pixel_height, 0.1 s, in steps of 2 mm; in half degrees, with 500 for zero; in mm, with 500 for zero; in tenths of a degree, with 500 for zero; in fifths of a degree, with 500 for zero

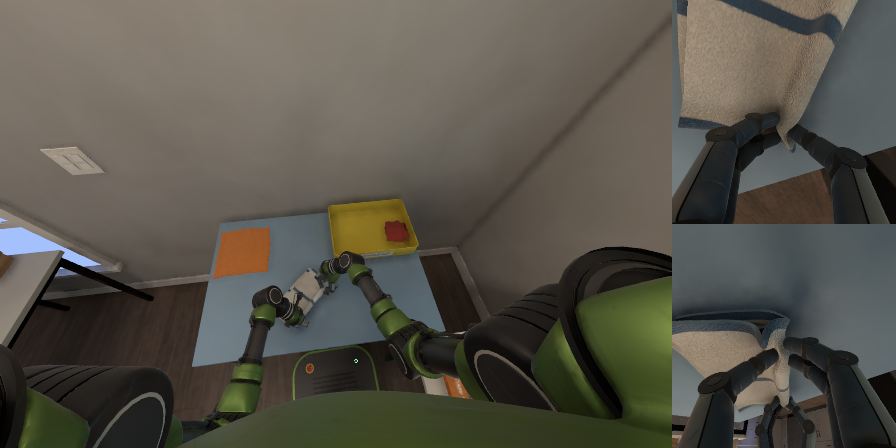R -49 965 311, -21 93 -31, 83 0 -56, 6, tips 0 -15 143, 12 8 145, -12 10 147. L -157 965 178, 0 100 1, 93 1 -37, 6, tips 0 12 144, 12 -13 147, -12 -10 145. Base. Head -8 56. Camera 1779, 0 83 56, 100 0 0

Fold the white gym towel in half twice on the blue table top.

R324288407500500500494t500506498i500496498m500492496 L296321407500500500494t500493497i500507497m500505498 B500500500
